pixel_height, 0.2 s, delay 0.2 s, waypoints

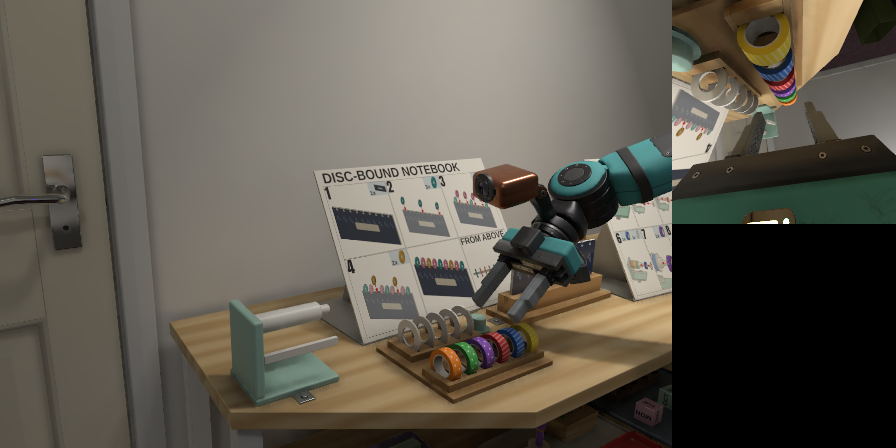R 233 274 679, -66 64 -39, 51 0 -86, 56. Base. Camera 371, 0 22 97, 100 0 0

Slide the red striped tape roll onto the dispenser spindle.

R497307092 B500500500
